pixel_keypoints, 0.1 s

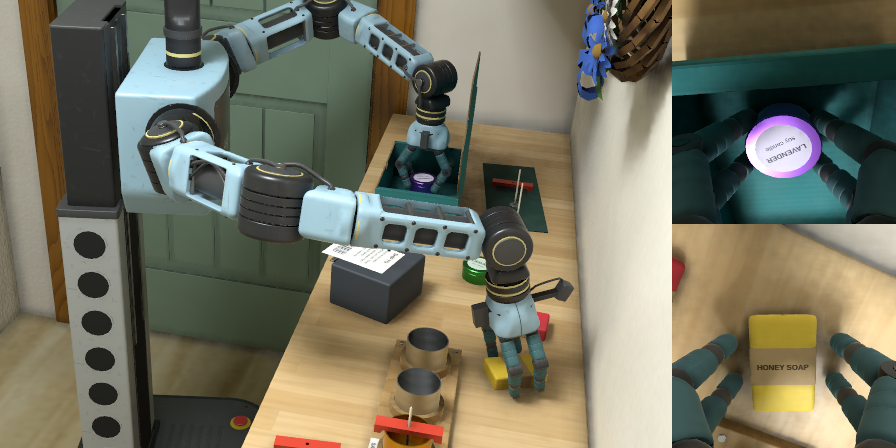R 260 206 1274, 17 85 50, 19 47 -86, 71, tips 19 -44 131, 19 44 131, -19 44 131, -19 -44 131. L 180 -88 1815, -5 88 47, 95 18 -23, 39, tips 19 27 131, 19 -28 131, -19 -28 131, -19 27 131. Base. Camera 785, 5 -88 -47

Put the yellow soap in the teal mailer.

R671611500667686497688737503t500506500i500494500m500494500r500506500 L592354500597438501576432499t500493498i500511497m500512497r500489497 B500500500
